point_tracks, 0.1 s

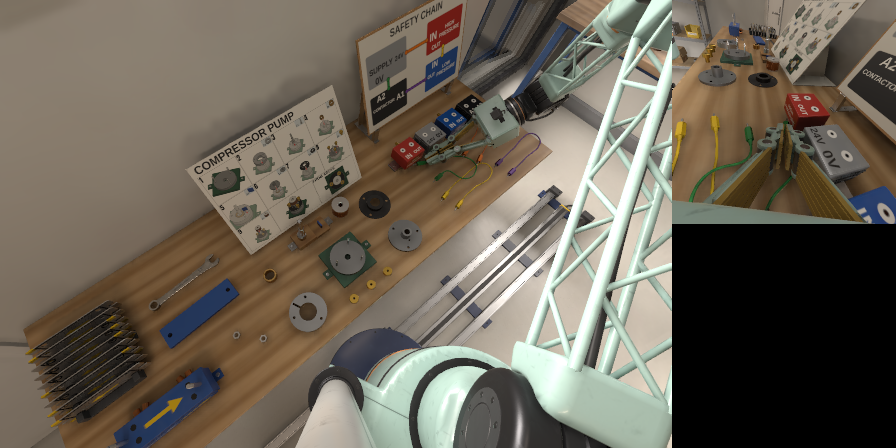R 316 -216 984, -80 44 41, -32 -89 32, 2. Base. Camera 840, 0 -40 -92
0: (468.3, 136.3, 0.935)
1: (433.5, 159.4, 0.980)
2: (430.6, 153.9, 0.987)
base: (0.000, 0.000, 0.000)

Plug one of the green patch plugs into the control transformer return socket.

0: (468.1, 136.5, 0.935)
1: (433.3, 159.4, 0.981)
2: (430.7, 154.4, 0.988)
